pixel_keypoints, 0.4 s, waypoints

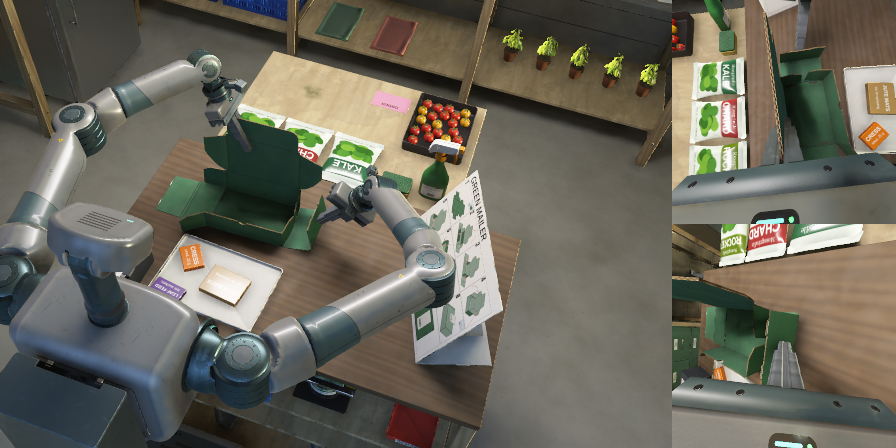R -36 -16 1876, -56 26 79, 75 57 34, 0. L -239 -214 1855, 34 68 64, -28 73 -62, 2. Base. Camera 1529, 7 -62 -78

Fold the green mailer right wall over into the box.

R492452490469473494476479493 L393336506411391507413386504 B500500500
